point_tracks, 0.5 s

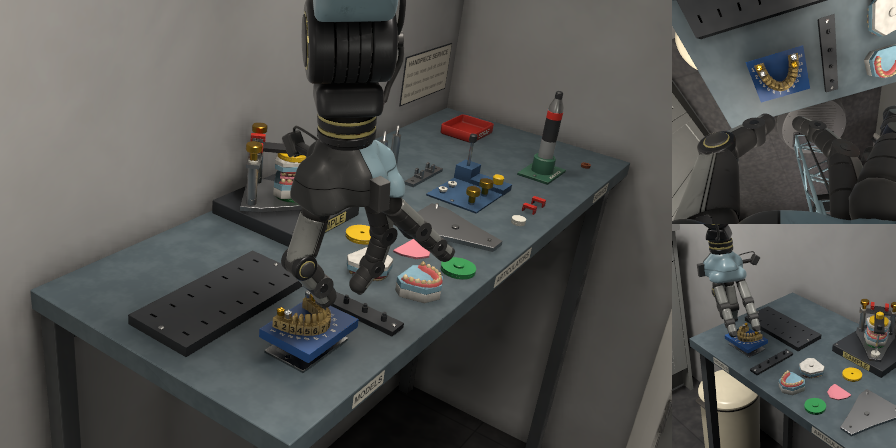R 8 65 912, -1 86 50, 81 -28 51, 23, tips 0 -24 176, 30 124 157, 0 22 178, -30 124 157. Camera 589, 9 -89 -45
0: (344.4, 185.8, 0.851)
1: (326.6, 287.1, 0.901)
2: (357.3, 274.8, 0.923)
3: (0.000, -0.024, 0.176)
4: (0.030, 0.124, 0.157)
5: (0.000, 0.022, 0.178)
6: (-0.030, 0.124, 0.157)

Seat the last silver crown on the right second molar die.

0: (348.3, 187.3, 0.842)
1: (330.7, 289.8, 0.891)
2: (361.6, 277.3, 0.913)
3: (0.000, -0.025, 0.176)
6: (-0.030, 0.124, 0.158)
